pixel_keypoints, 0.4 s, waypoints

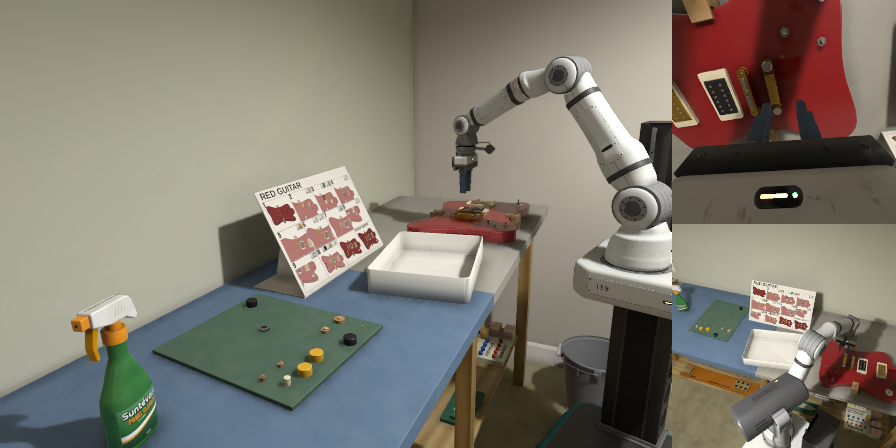R 463 -126 1640, 6 96 27, -59 25 -77, 31. Base. Camera 501, -5 -96 -26

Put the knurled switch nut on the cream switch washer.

R599404450602454451596458450
